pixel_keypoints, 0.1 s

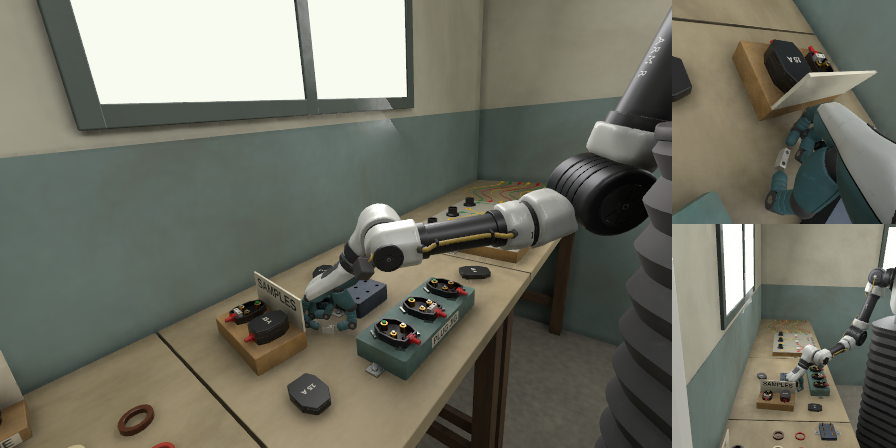R -13 201 610, 9 95 29, -98 3 21, 20, tips 16 23 106, 17 71 108, 6 43 74, -10 40 66, -21 39 59. Base. Camera 375, -9 -95 -30

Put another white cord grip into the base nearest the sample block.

R486571500500658501484657499t501505500i501495500m500500499r500500500l500500500 B500500500
